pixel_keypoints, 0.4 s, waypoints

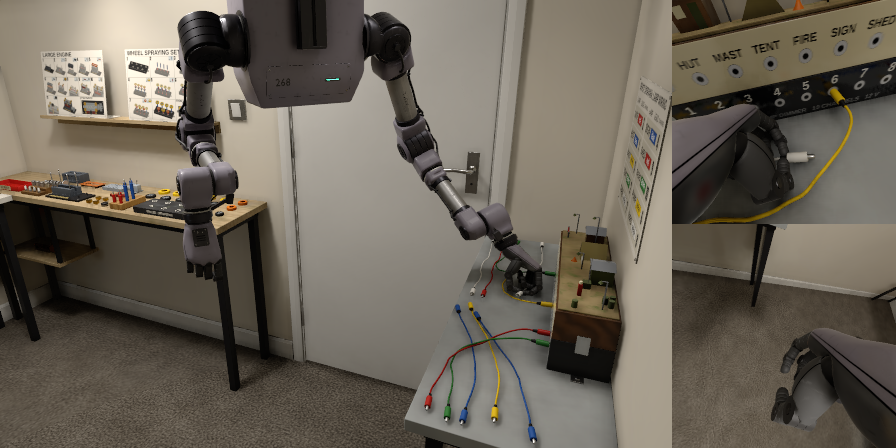R -306 115 1157, -20 67 72, 37 73 -58, 10, tips 15 29 108, 22 64 109, 5 44 74, -11 40 66, -27 38 60. L 498 193 1282, -17 99 -1, -96 -16 22, 0, tips 15 -36 107, 21 -52 108, 5 -44 71, -11 -40 63, -27 -38 57. Base. Camera 646, -3 -93 -35

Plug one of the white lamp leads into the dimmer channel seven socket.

R374522500372560502375579499t500500500i500500500m500500500r500500500l500500500 L688516481680583478686584482t501493498i500508497m500500495r500499495l500500497 B500500500
